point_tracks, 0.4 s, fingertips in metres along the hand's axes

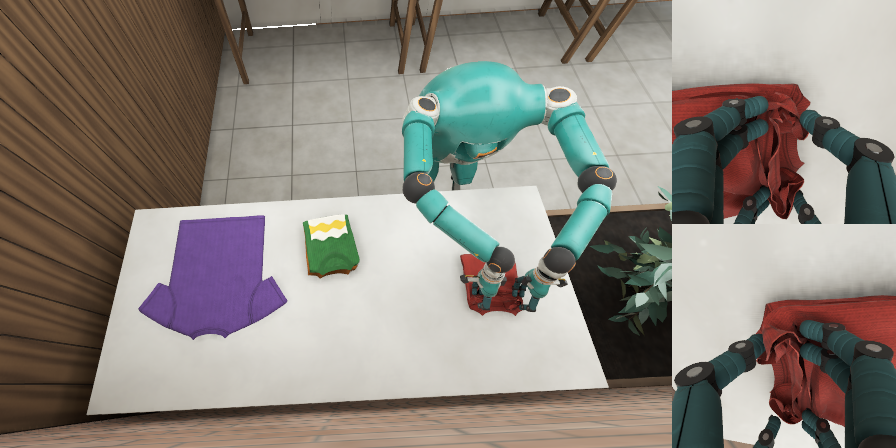R 471 243 1106, 9 62 78, 9 -78 61, 28, tips 0 -23 145, 12 22 147, -12 22 146. L 601 247 1097, -2 63 77, -8 77 -63, 28, tips 0 23 145, 12 -22 146, -12 -22 147. Base. Camera 1963, -4 -43 -90
0: (488.3, 279.3, 1.012)
1: (480.0, 304.1, 1.091)
2: (477.5, 290.6, 1.120)
3 thumb: (0.000, -0.023, 0.145)
4 index: (0.012, 0.022, 0.147)
5 middle: (-0.012, 0.022, 0.146)
10: (537.8, 280.4, 1.004)
11: (521.9, 305.7, 1.081)
12: (518.0, 292.3, 1.112)
13 thumb: (0.000, 0.023, 0.145)
14 index: (0.012, -0.022, 0.146)
15 middle: (-0.012, -0.022, 0.147)
base: (0.000, 0.000, 0.000)

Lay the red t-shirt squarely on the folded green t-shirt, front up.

0: (488.7, 284.4, 1.007)
1: (481.2, 310.7, 1.080)
2: (478.4, 296.8, 1.113)
10: (538.3, 285.2, 0.999)
11: (523.2, 311.9, 1.072)
12: (518.9, 298.2, 1.105)
14 index: (0.012, -0.023, 0.146)
15 middle: (-0.012, -0.023, 0.147)
